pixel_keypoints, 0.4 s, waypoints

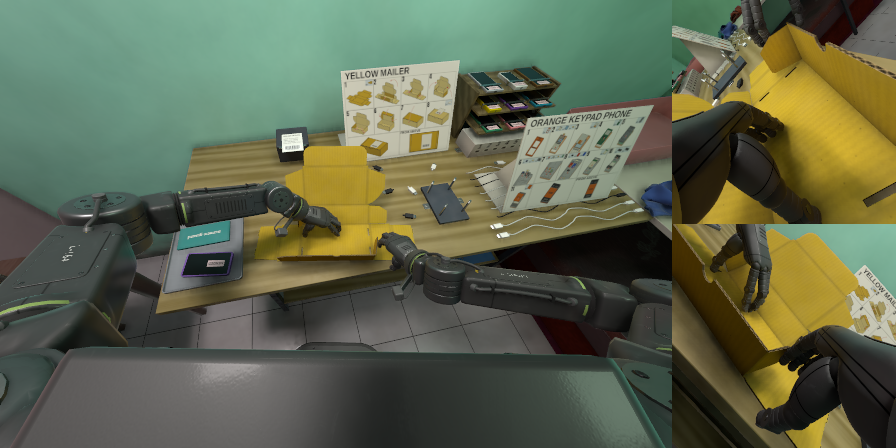R 139 86 612, -9 35 93, -37 -88 30, 54, tips 12 6 105, 17 72 106, 3 73 105, -10 73 102, -23 75 91. L -44 31 689, 3 54 84, -100 7 -1, 81, tips 13 11 102, 18 -89 104, 3 -90 105, -10 -90 102, -23 -87 86. Base. Head 1 57. Camera 608, 0 -54 -84

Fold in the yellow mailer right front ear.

R540536507536576497524535508t500499500i501503499m500500500r500500500l500500500 L482482512471517509499514511t503495501i500500500m500505502r500500500l500499499 B500500500 E499500
